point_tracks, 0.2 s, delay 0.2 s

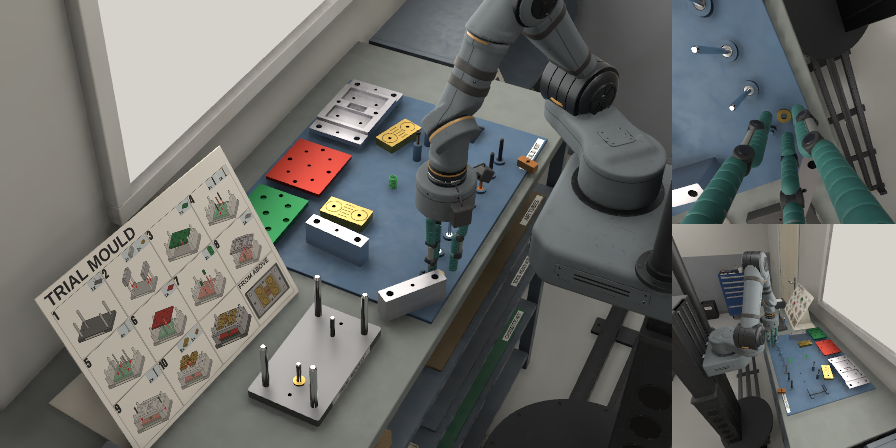R 184 67 1845, 1 74 67, 98 11 -14, 30. Base. Camera 1331, -1 -74 -67
0: (443.1, 210.0, 1.765)
1: (425.0, 259.3, 1.849)
2: (453.3, 262.7, 1.842)
base: (0.000, 0.000, 0.000)

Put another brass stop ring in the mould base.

0: (443.1, 211.2, 1.766)
1: (424.8, 260.4, 1.850)
2: (453.1, 263.8, 1.843)
